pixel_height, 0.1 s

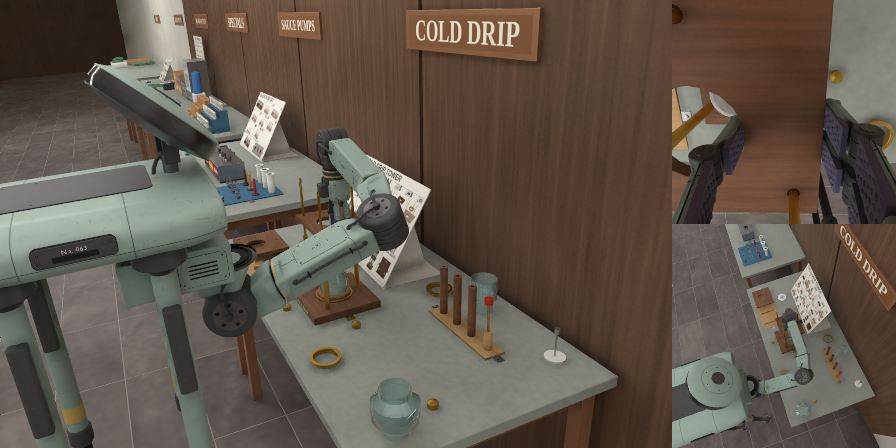R -34 590 1427, -1 100 1, 39 1 -92, 55. Base. Camera 854, -3 38 93, 100 7 0

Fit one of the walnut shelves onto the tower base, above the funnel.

R338234241501500500490 B500500500
